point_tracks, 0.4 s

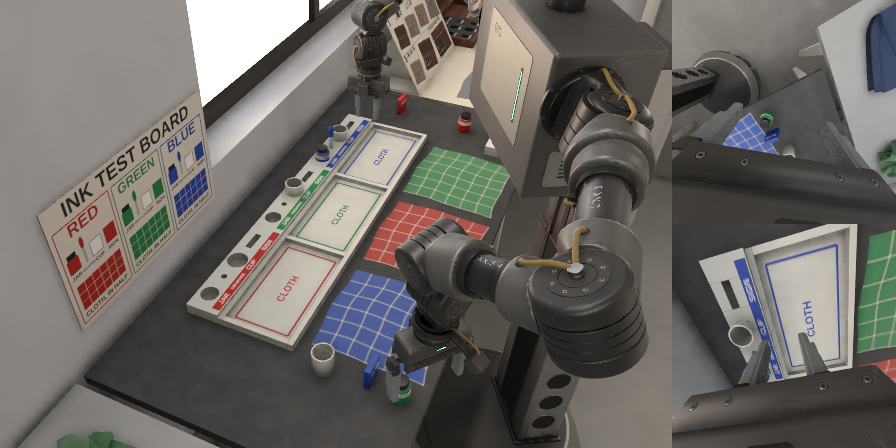R 90 -318 1828, 0 76 65, 91 27 -31, 40. L 145 250 1022, 0 76 65, -91 27 -33, 110. Base. Camera 1075, 0 -76 -65
0: (367.9, 74.5, 1.750)
1: (356.8, 110.2, 1.837)
2: (376.0, 114.8, 1.819)
10: (432.6, 330.0, 0.944)
11: (389.5, 393.0, 1.001)
12: (458.9, 364.5, 1.043)
base: (0.000, 0.000, 0.000)

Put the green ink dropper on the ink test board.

0: (400.0, 70.9, 1.763)
1: (387.4, 106.6, 1.850)
2: (406.8, 111.0, 1.831)
10: (432.6, 330.1, 0.944)
11: (389.4, 393.1, 1.001)
12: (458.8, 364.5, 1.043)
